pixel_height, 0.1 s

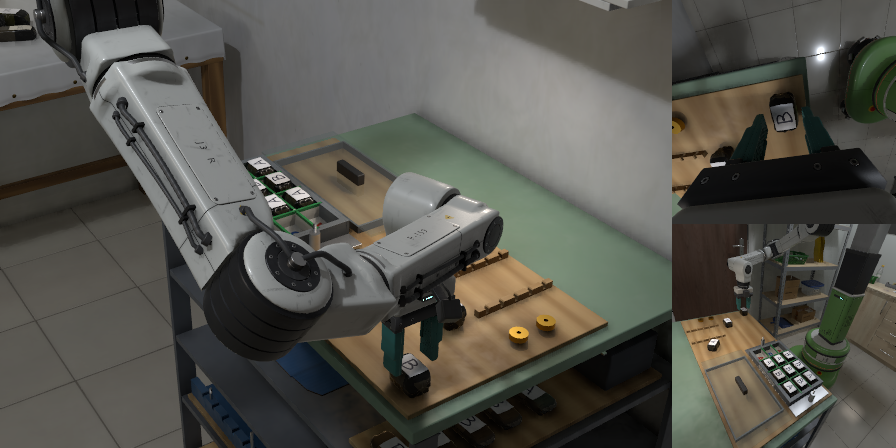R 106 811 1008, 0 100 0, -84 0 -55, 49. Base. Camera 871, 0 52 86, 100 -1 0

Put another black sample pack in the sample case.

R410361048
